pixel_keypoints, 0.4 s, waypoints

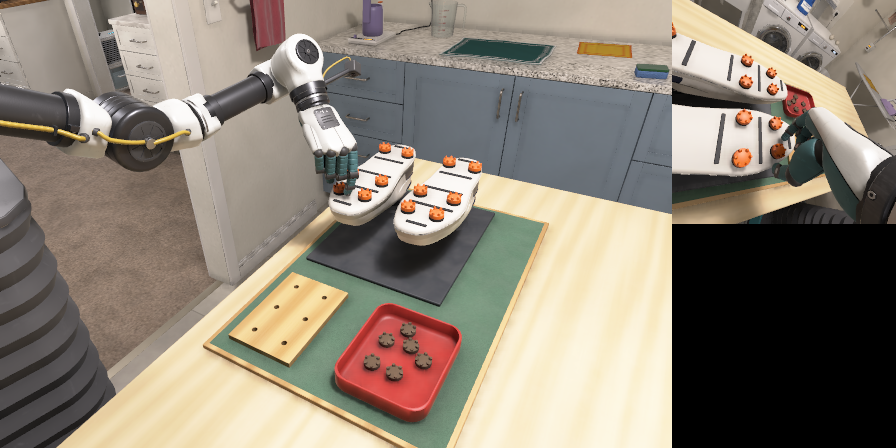R 7 -75 876, 4 83 56, 50 47 -73, 24, tips 11 19 124, 15 73 125, 7 44 65, -10 42 58, -22 41 51. Base. Camera 1445, -4 -83 -56

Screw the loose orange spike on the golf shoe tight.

R499321481493411482512424484t504497500i500505500m500500508r500499507l500498508 B500500500
